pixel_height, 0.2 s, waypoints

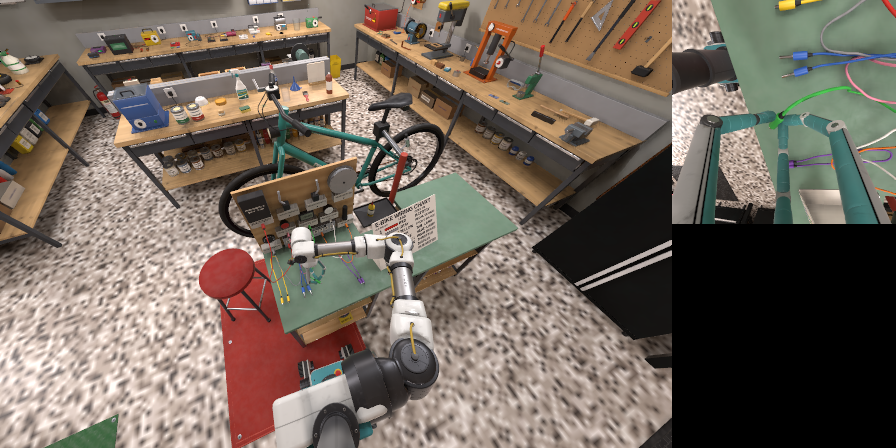R -97 1028 430, 15 98 -16, 30 11 95, 5, tips 0 -19 198, 4 1 199, -4 1 200. Base. Camera 1165, -1 80 59, 100 1 0

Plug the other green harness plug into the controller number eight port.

R324269179507443514517t500516495i476487488m525487487 B500500500
